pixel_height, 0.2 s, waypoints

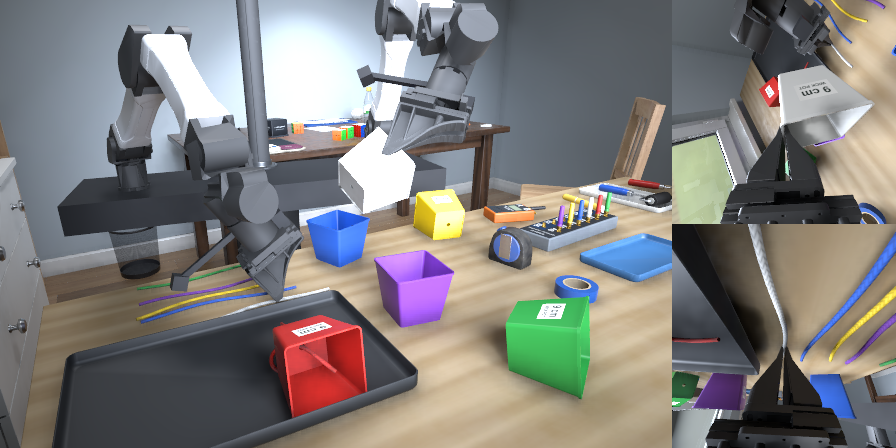R -107 350 648, 51 83 21, -38 0 92, 2. L 73 120 654, -41 69 -60, 14 70 70, 1. Camera 364, -1 34 94, 100 3 0

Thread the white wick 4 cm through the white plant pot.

R275288024500506492498 L385151238501501513499
